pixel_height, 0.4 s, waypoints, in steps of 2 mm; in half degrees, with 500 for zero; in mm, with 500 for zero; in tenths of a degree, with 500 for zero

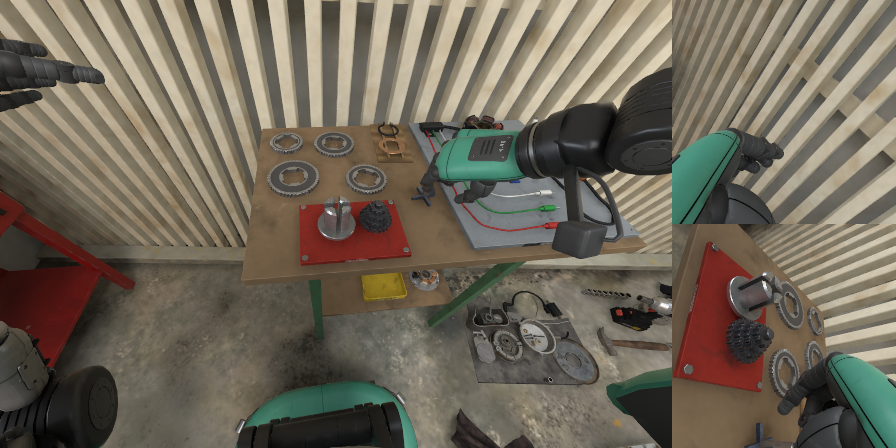R 189 275 276, 18 91 37, -91 1 42, 19, tips 15 23 125, 15 70 126, 6 44 75, -10 40 66, -21 39 60. L -318 119 315, 46 34 82, 87 -2 -49, 96, tips 15 12 123, 21 -106 124, 4 -106 125, -13 -107 122, -28 -104 102. Base. Camera 1199, 3 80 60, 100 -3 0

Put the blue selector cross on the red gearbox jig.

R436160469501554499500t500500500i500500500m500500500r500500500l500500500 L061065539 B500500500
